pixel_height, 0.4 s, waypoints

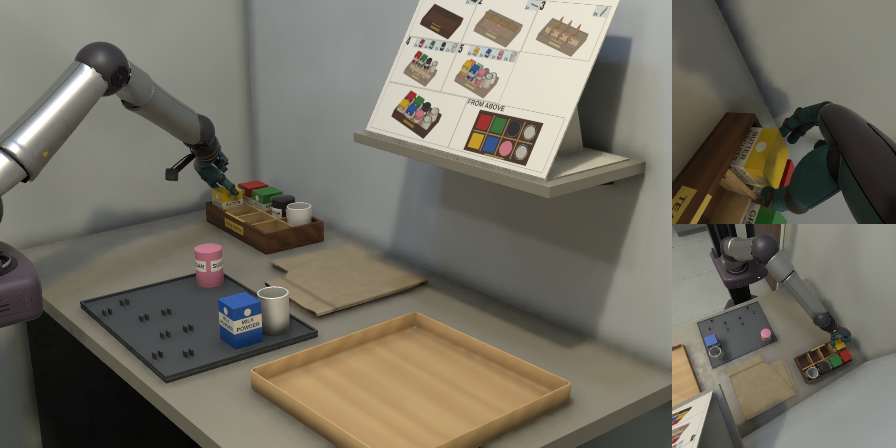R -273 629 2181, 52 78 35, -56 0 83, 61, tips 15 9 124, 24 85 125, 6 85 125, -10 40 65, -21 39 57. Base. Camera 717, -1 32 95, 100 2 0

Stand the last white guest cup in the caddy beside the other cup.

R225176120506526514501t500499500i500501500m500501500r500500501l500500502 B500500500
